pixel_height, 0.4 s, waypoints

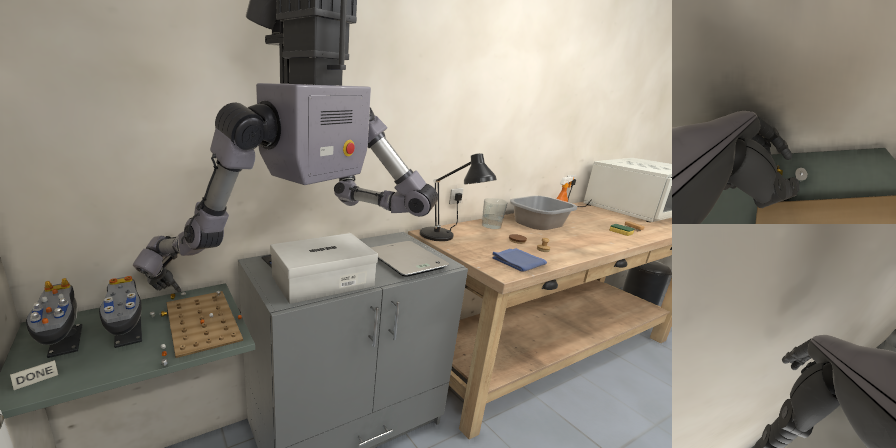R 71 246 1612, 50 -68 53, -87 -41 29, 96, tips 15 -12 123, 26 105 124, 5 106 125, -16 106 122, -40 102 103. L -598 765 1323, 44 86 26, 66 -11 -74, 14, tips 15 -26 124, 22 -66 125, 5 -44 74, -11 -40 66, -27 -37 60. Base. Camera 813, 1 34 94, 100 -3 0

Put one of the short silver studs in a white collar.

R350146567 L181293012500501502499t500500500i500499500m500500500r500500500l499500500 B500500500
